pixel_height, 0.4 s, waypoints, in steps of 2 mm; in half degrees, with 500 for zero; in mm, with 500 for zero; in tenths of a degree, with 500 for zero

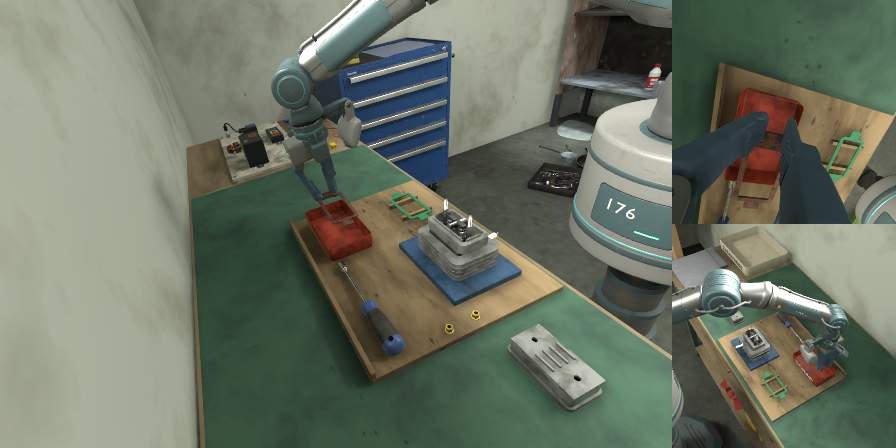R -77 379 677, 10 99 7, 92 -12 37, 21. Base. Camera 1317, -9 57 82, 99 16 0

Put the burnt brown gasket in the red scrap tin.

R328197459500500501490
